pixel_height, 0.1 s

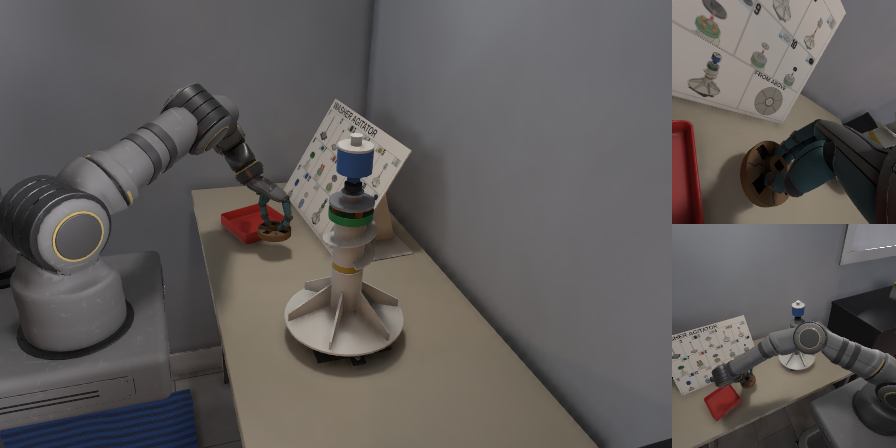R -109 576 1080, 0 100 -1, 94 0 -33, 21, tips 13 22 104, 18 55 106, 3 56 105. Base. Camera 657, 2 47 88, 100 -5 0

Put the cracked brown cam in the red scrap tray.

R265209087501455500485t502516496i499489497m500495498 B500500500
